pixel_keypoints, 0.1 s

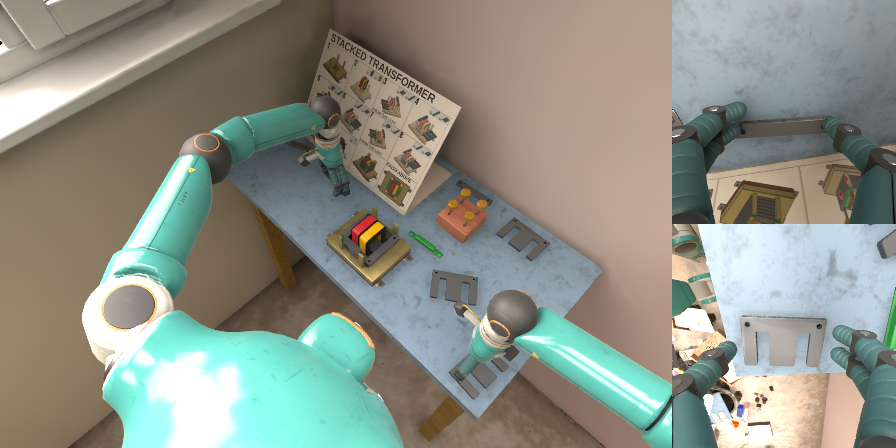R 280 261 839, 6 54 84, 73 -59 33, 91, tips 0 -54 146, 12 53 147, -12 53 147. L -11 -119 1138, 6 54 84, -46 -73 51, 76, tips 0 46 146, 12 -43 147, -12 -50 147. Base. Camera 916, -6 -54 -84

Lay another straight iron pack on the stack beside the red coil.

R655667500621727499658665501t500500500i500500499m500500500 L492386501488417499502450503t500506500i500512500m500499500 B500500500
